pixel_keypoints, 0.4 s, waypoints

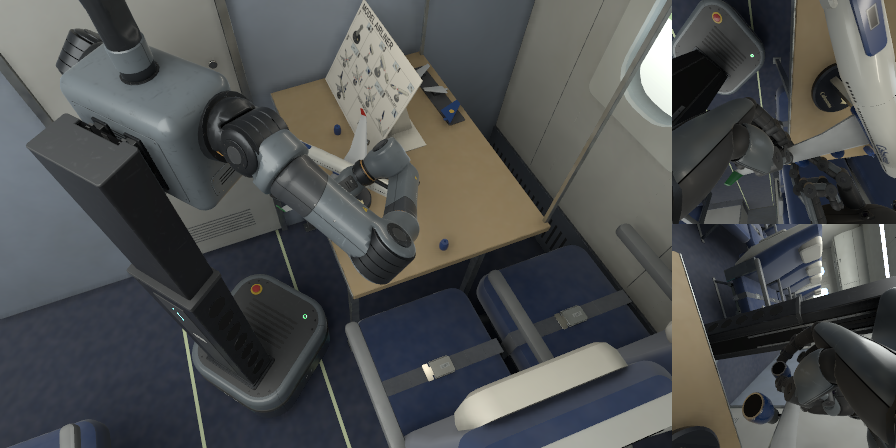R -26 -47 1192, -44 21 87, -70 53 -48, 2, tips 15 39 120, 26 71 124, 6 45 64, -14 43 56. L -83 -76 1200, 83 52 -21, 12 -52 -85, 0, tips 15 -41 123, 24 -55 125, 6 -55 124, -14 -43 56. Base. Camera 1939, -6 -55 -84

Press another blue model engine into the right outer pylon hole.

R511453499493467500485476497t500497500i500503500m500500500r500500500 L430421500467451497466459503t500503500i500497500m500497500r500500500
